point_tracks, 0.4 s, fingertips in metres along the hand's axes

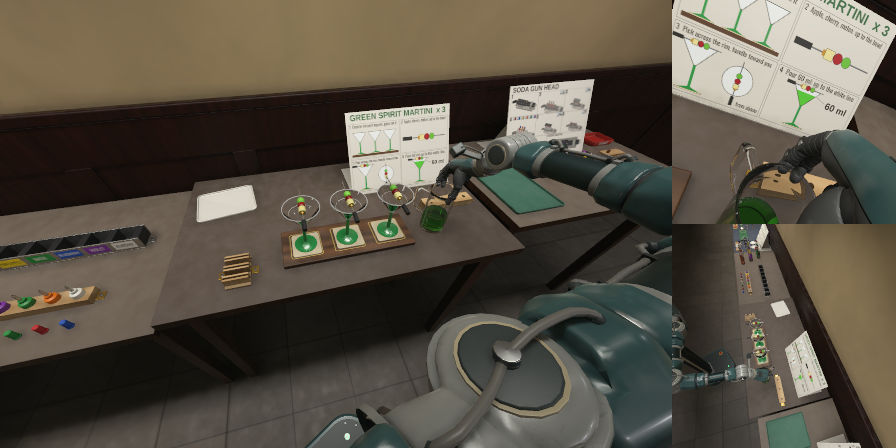R 330 -99 717, -17 68 71, 4 -72 70, 68, tips 15 5 124, 24 88 125, 6 88 125, -10 43 56, -22 41 51. Base. Head -38 46. Camera 1419, 0 -69 -72
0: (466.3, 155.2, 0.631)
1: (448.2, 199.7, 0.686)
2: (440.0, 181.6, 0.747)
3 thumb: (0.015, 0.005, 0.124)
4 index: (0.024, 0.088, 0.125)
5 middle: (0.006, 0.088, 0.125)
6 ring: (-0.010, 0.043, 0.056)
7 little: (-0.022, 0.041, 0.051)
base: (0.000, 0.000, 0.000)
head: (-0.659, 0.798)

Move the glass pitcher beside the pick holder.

0: (466.4, 155.3, 0.631)
1: (448.2, 200.0, 0.685)
2: (439.9, 181.4, 0.748)
3 thumb: (0.015, 0.004, 0.124)
4 index: (0.024, 0.089, 0.125)
5 middle: (0.006, 0.089, 0.125)
6 ring: (-0.010, 0.042, 0.057)
7 little: (-0.021, 0.041, 0.051)
head: (-0.656, 0.799)
